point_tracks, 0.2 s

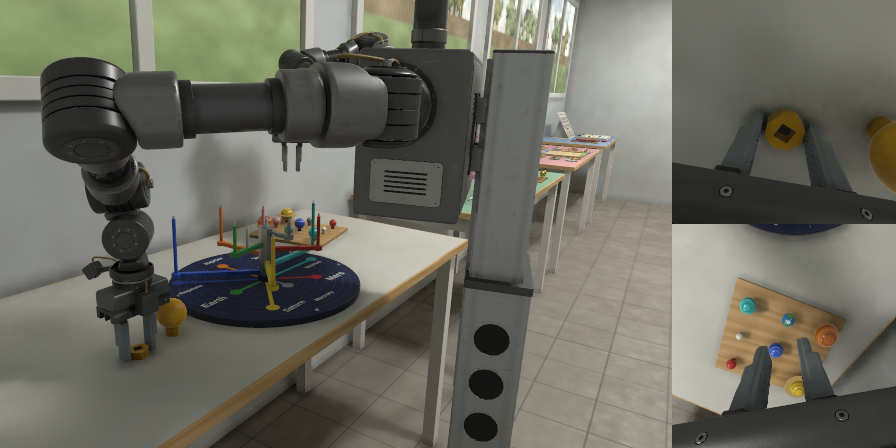R -130 -167 1513, -3 97 26, -98 2 -21, 26. L -345 217 900, -3 97 26, 55 -20 81, 40. Base. Camera 469, 3 -96 -26
0: (291.0, 124.6, 1.482)
1: (298.4, 166.1, 1.518)
2: (282.7, 166.1, 1.509)
10: (132.0, 283.0, 0.869)
11: (151.3, 340.7, 0.925)
12: (121.7, 354.4, 0.876)
base: (0.000, 0.000, 0.000)

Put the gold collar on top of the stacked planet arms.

0: (291.1, 124.5, 1.482)
1: (298.4, 166.1, 1.518)
2: (282.7, 166.1, 1.509)
10: (131.9, 283.1, 0.869)
11: (146.6, 342.9, 0.917)
12: (126.8, 352.1, 0.884)
